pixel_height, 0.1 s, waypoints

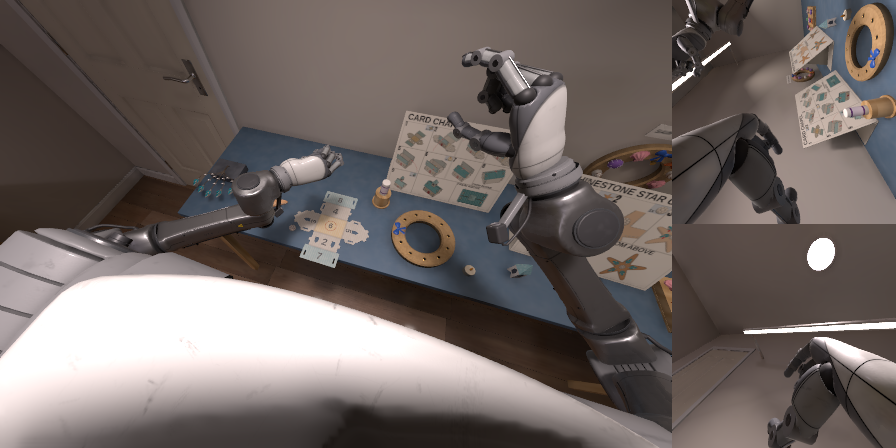R 176 187 313, -54 12 83, -15 -99 4, 42, tips 12 10 130, 17 91 132, 7 47 80, -11 43 71. L -32 461 470, 24 34 91, -94 30 14, 34, tips 14 -16 125, 16 -85 125, 6 -47 80, -11 -44 71. Base. Head 18 61. Camera 763, 0 88 48, 100 0 0

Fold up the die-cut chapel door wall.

R425126488456495520501t500500500i500500500m500500500r500500500 L319177241461484484501t500500500i500500500m500500500r500500500 B500500499 E499500
